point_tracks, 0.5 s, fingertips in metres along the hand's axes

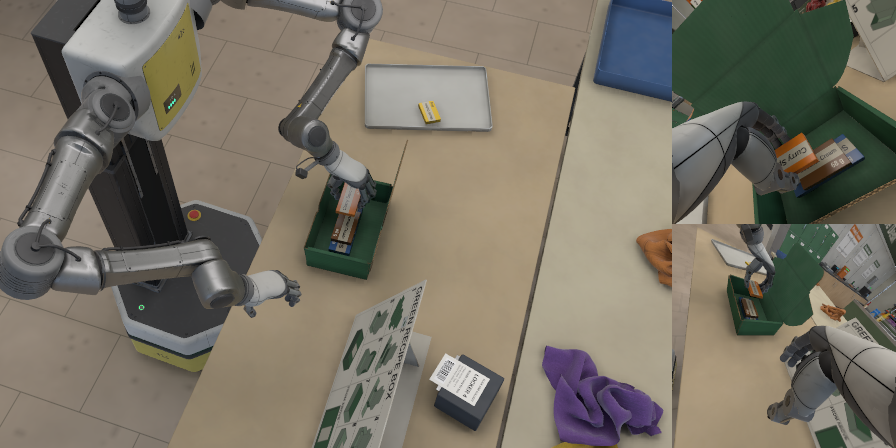R -149 174 1707, -1 54 84, 87 -41 27, 69, tips 12 8 134, 25 94 135, 7 94 135, -11 95 131. L 36 -63 1956, 0 54 84, -96 -23 14, 46, tips 13 -17 134, 25 -79 136, 6 -80 135, -11 -80 131. Base. Camera 1713, 1 -55 -83
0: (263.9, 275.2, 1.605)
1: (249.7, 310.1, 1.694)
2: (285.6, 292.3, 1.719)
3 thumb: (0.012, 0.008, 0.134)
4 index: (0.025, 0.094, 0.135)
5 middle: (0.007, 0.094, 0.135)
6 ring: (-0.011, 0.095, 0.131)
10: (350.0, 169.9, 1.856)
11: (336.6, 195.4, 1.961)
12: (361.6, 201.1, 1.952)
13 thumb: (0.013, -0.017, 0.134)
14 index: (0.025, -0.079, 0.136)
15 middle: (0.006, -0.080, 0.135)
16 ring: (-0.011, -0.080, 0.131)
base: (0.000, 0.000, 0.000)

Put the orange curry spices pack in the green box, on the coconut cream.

0: (264.0, 274.9, 1.605)
1: (249.8, 309.8, 1.694)
2: (285.6, 292.1, 1.718)
10: (346.3, 193.4, 1.889)
11: (336.2, 218.2, 1.993)
12: (355.3, 222.6, 1.985)
13 thumb: (0.011, -0.022, 0.133)
14 index: (0.025, -0.076, 0.135)
15 middle: (0.006, -0.078, 0.135)
16 ring: (-0.011, -0.078, 0.131)
